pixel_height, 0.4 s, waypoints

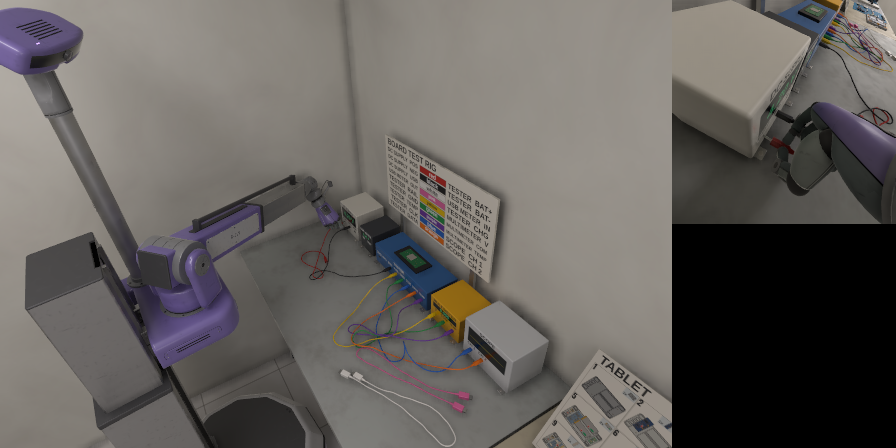R -116 1071 1516, 19 92 33, 48 20 -85, 0, tips 19 38 105, 19 56 103, 7 33 70, -8 29 64, -17 31 56. Base. Camera 1098, -7 57 82, 99 12 0

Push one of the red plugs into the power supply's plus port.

R338225027500500500500t502520481i504483489m500500500r500500499l500500501 B500500500
